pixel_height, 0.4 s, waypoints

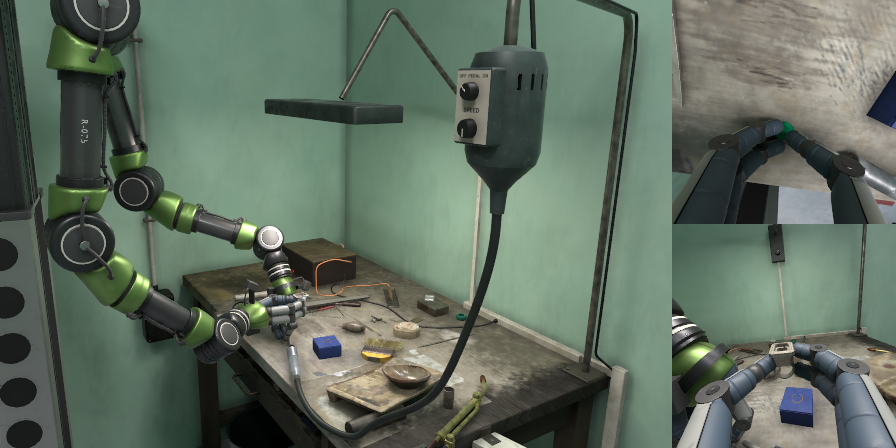R -87 501 1228, 85 -6 53, 53 1 -85, 16, tips 0 -16 145, 12 16 146, -12 16 146. L -129 628 1326, 0 100 0, 58 0 -81, 1, tips 0 10 145, 12 -10 146, -12 -5 145. Base. Camera 645, 0 25 97, 100 -1 0

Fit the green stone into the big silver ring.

R296301143500500500485t500528486i500473486m500475488 L283328028500500500499t500497499i500504498m500501500 B500500500
